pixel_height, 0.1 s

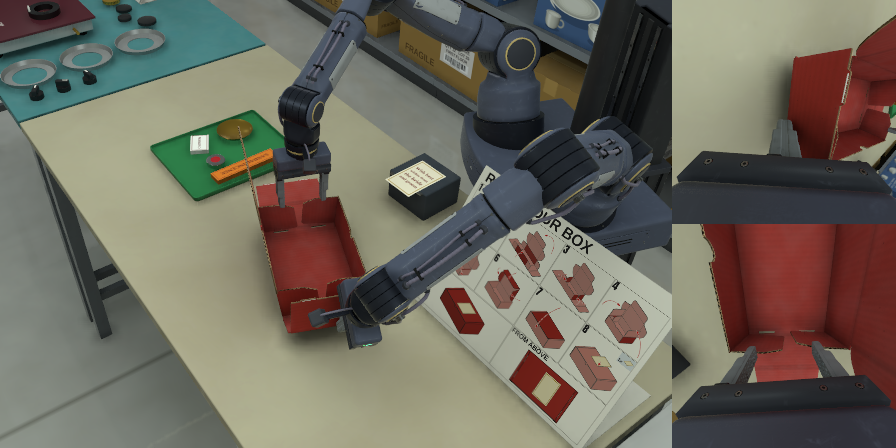R -59 962 1164, -1 100 -1, -96 -1 -29, 79. L 27 993 840, -25 86 45, -20 -50 84, 0. Base. Camera 1052, 1 67 75, 100 -1 0

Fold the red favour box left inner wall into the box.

R301200079501500498501 L340312074501500500538 B500500500
